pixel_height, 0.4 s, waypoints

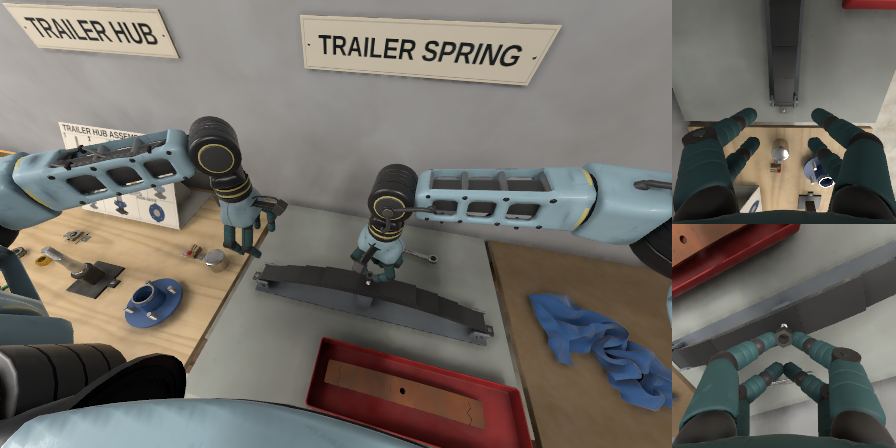R 88 446 253, 0 100 0, -81 1 59, 12, tips 18 -14 131, 19 14 131, -19 6 128, -19 -8 128. L -175 397 299, 1 100 0, -24 0 -97, 56, tips 19 36 131, 19 -36 131, -19 -36 131, -19 36 131. Base. Camera 607, 0 76 65, 100 0 0

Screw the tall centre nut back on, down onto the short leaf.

R374267160500500500488t500506498i498491496m500499499r500503499 L255237210500500501501t500501500i500500500m500500500r500500500 B500500500
